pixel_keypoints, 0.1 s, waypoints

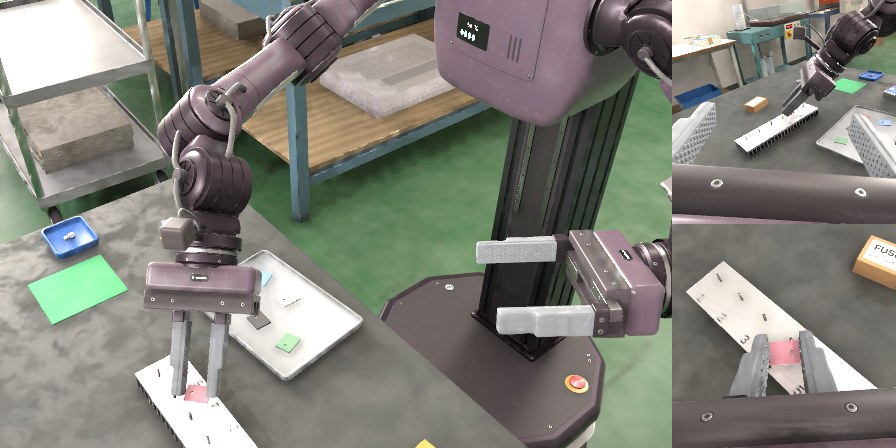R -142 163 698, -6 99 -14, -100 -5 7, 24. L 146 53 610, -100 4 7, 5 -42 91, 110. Camera 617, 0 -79 -62

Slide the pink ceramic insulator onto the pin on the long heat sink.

R370561500380738501343734500 L799580500650537500675647500
